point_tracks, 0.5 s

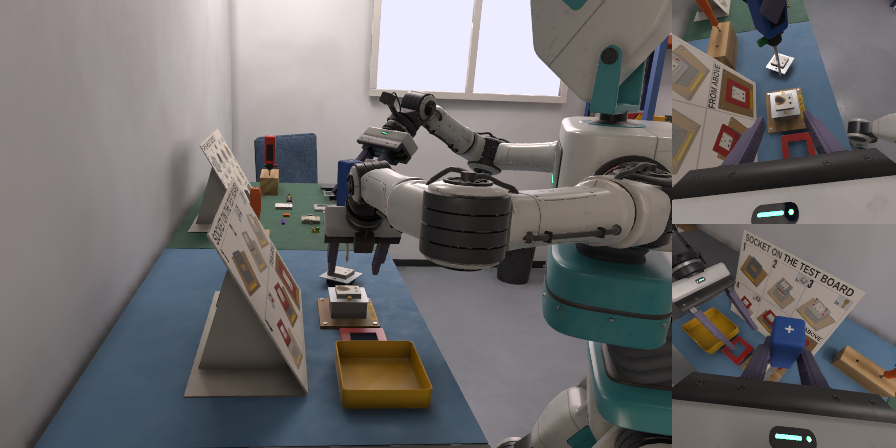R 22 -63 1173, -61 75 -24, -60 -24 76, 42. L 34 81 1077, -8 56 83, 100 1 9, 72. Base. Camera 507, 4 -96 -27
0: (380.0, 150.8, 1.202)
1: (354.9, 195.6, 1.149)
2: (336.5, 189.6, 1.196)
10: (360.2, 230.9, 0.978)
11: (376.7, 265.7, 1.081)
12: (328.5, 265.3, 1.073)
base: (0.000, 0.000, 0.000)

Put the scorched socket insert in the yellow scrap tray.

0: (376.2, 137.5, 1.306)
1: (344.5, 175.9, 1.270)
2: (335.1, 171.6, 1.315)
10: (357.6, 235.3, 1.013)
11: (373.8, 268.5, 1.116)
12: (327.1, 268.2, 1.108)
